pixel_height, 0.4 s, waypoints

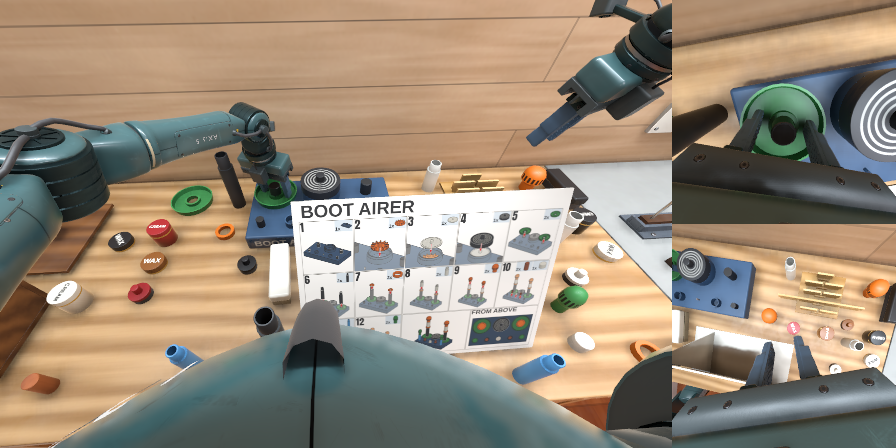R 328 222 378, -16 94 31, 89 1 45, 28. L -156 464 518, 6 98 18, 94 0 -33, 56. Base. Head -3 49. Camera 529, 0 76 65, 100 0 0

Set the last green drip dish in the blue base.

R545133307 L264163153502499500500 B500500500 E500500
